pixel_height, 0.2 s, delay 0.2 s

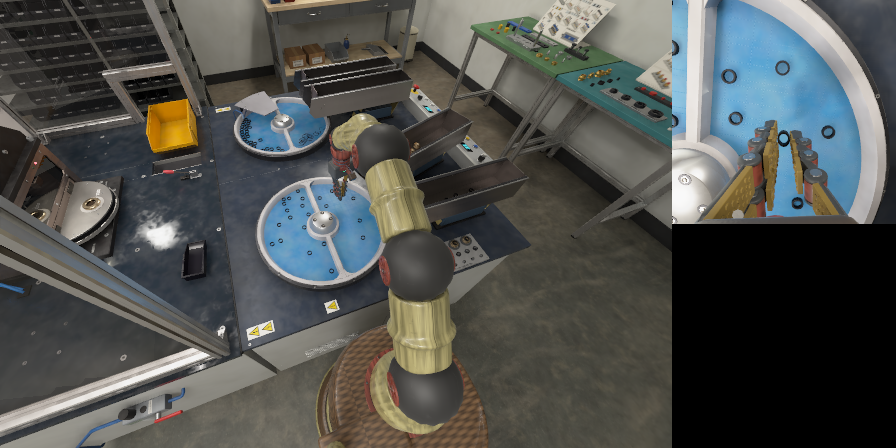R 23 840 755, 1 100 0, 85 0 52, 13. Base. Camera 902, 0 82 58, 100 0 0

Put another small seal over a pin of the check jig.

R346207064500498500499 B500500500
